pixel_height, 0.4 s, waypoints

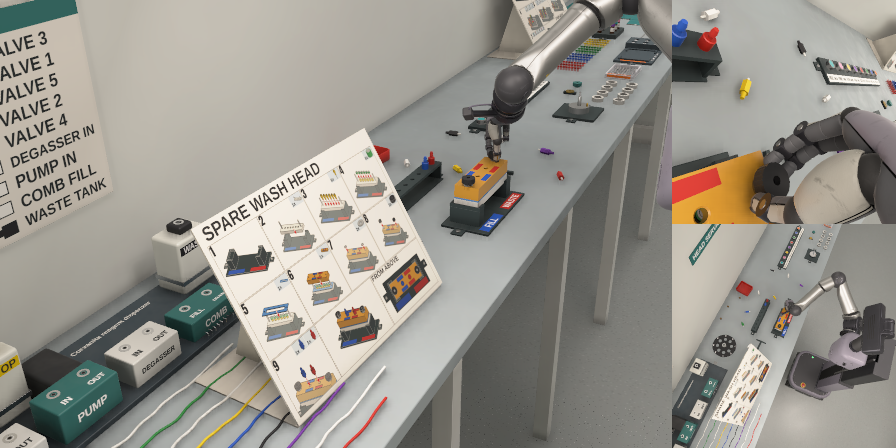R 300 612 1487, 0 100 0, 3 0 100, 18, tips 11 24 104, 20 54 105, 6 55 105, -8 35 48. Base. Camera 711, -2 45 89, 100 5 0

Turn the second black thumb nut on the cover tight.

R493153098500615500485t504516495i499494498m500494498r500501499 B500500500
